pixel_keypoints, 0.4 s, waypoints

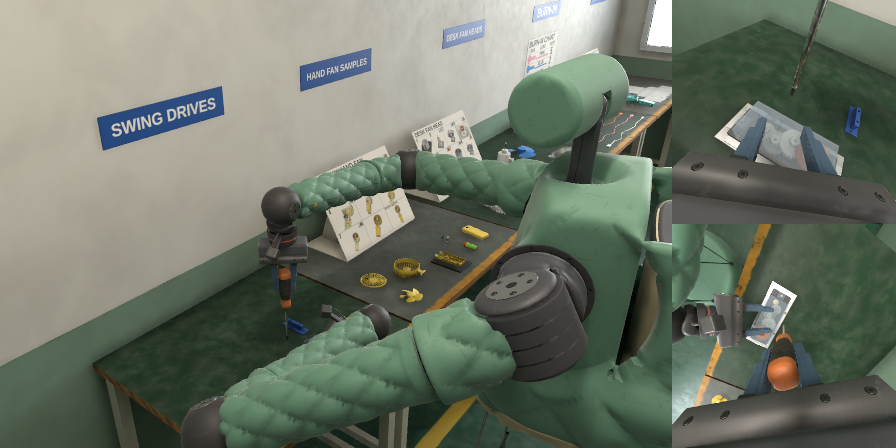R -121 146 1445, 0 89 45, -100 3 -5, 29. L -77 315 1515, -78 40 48, 31 -42 85, 48. Base. Camera 1022, 0 -90 -45

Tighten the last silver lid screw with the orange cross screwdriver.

R442536486448599491442605482 L506665500473675500464700501 B500500500
